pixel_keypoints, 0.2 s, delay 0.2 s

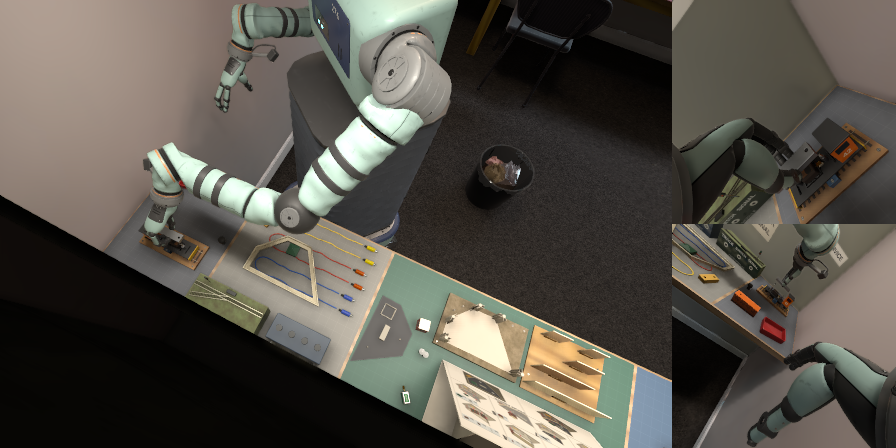R -277 -353 1017, -6 40 92, -65 68 -34, 81, tips 13 -10 103, 18 89 104, 3 90 105. L -407 21 874, -6 39 92, 43 -82 38, 15, tips 13 -24 104, 17 -51 105, 3 -51 105. Base. Camera 932, 6 -40 -92

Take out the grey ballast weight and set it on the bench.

R392260500414297500387327500 L337448533356478526351488533t501484495i500510496m501506497 B500500500
